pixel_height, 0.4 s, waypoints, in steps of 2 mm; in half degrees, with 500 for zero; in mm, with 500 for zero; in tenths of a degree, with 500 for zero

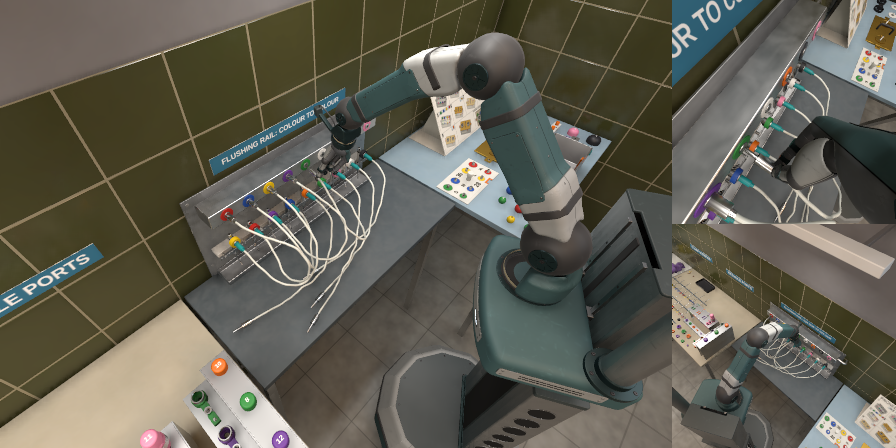R -38 703 807, -64 74 -21, 54 62 57, 0, tips 14 42 124, 16 53 126, 6 44 69. Base. Camera 983, 1 75 66, 100 -1 0

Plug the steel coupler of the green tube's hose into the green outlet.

R315169142501500501501t501507498i501490497 B500500500
